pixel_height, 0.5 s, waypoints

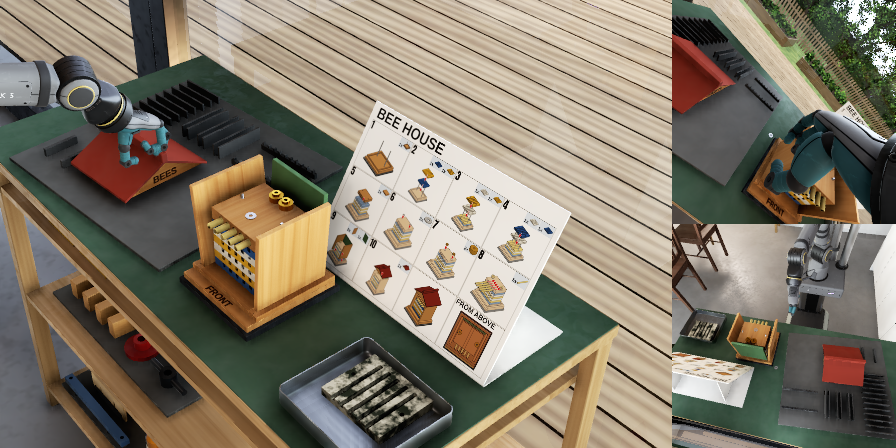R -303 909 1367, 0 100 0, 76 0 65, 16, tips 13 19 90, 14 59 91, 5 37 62. Base. Camera 1131, 0 60 80, 100 -1 0

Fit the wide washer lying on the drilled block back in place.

R148161220500500501499t500500500i500500500m500499501 B559403500
